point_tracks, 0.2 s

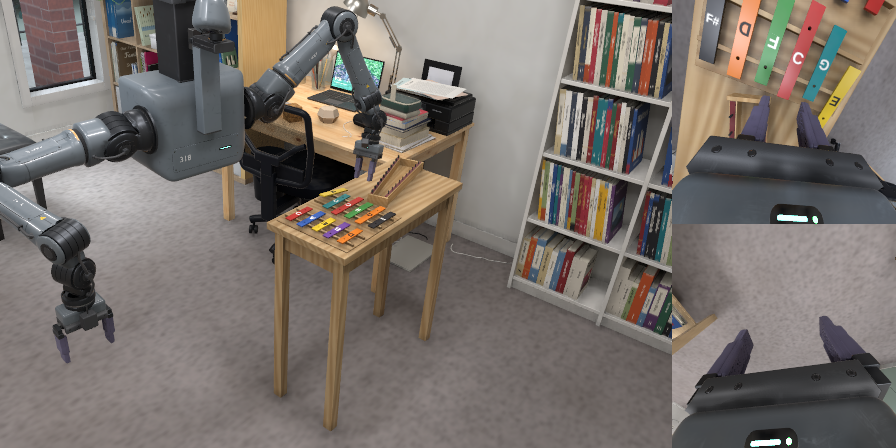R -572 281 1385, -6 87 49, 71 -31 63, 94. L 99 -173 2163, -17 94 29, -89 -27 37, 40. Base. Camera 1808, 6 -87 -49
0: (79.2, 302.8, 1.327)
1: (62.4, 355.8, 1.349)
2: (110.4, 334.2, 1.421)
10: (368.8, 142.4, 2.128)
11: (355.1, 173.1, 2.174)
12: (370.1, 177.1, 2.152)
base: (0.000, 0.000, 0.000)

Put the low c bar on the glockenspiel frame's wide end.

0: (79.2, 302.8, 1.326)
1: (62.4, 355.8, 1.349)
2: (110.5, 334.2, 1.421)
10: (362.3, 148.6, 2.105)
11: (346.4, 179.1, 2.143)
12: (360.5, 183.9, 2.114)
